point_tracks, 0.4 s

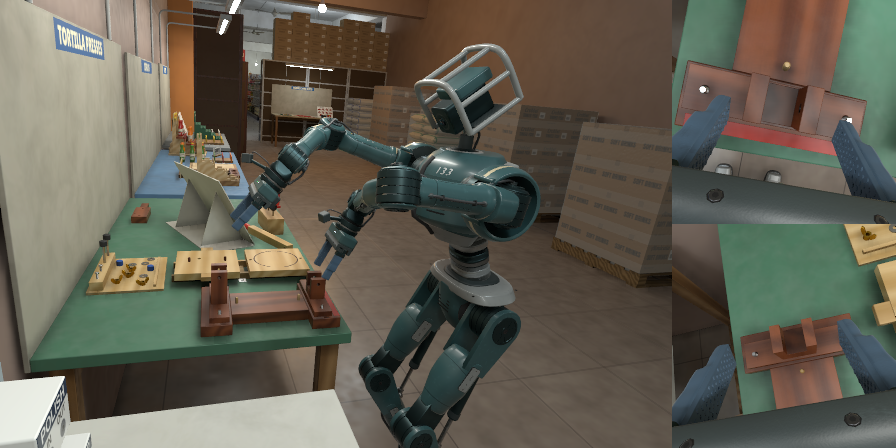R -250 -11 1086, -68 73 4, -27 -30 92, 82. L -36 121 1192, -50 85 14, -27 -32 91, 82. Base. Camera 1387, 8 -95 -29
0: (268.2, 183.6, 1.081)
1: (237.0, 224.6, 1.039)
2: (234.7, 213.0, 1.132)
10: (343.8, 230.0, 1.174)
11: (317.5, 259.7, 1.238)
12: (326.5, 274.7, 1.145)
base: (0.000, 0.000, 0.000)

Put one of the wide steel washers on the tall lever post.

0: (268.2, 183.7, 1.081)
1: (237.0, 224.6, 1.039)
2: (234.7, 213.0, 1.132)
10: (349.8, 224.2, 1.162)
11: (324.5, 257.1, 1.208)
12: (330.5, 266.2, 1.151)
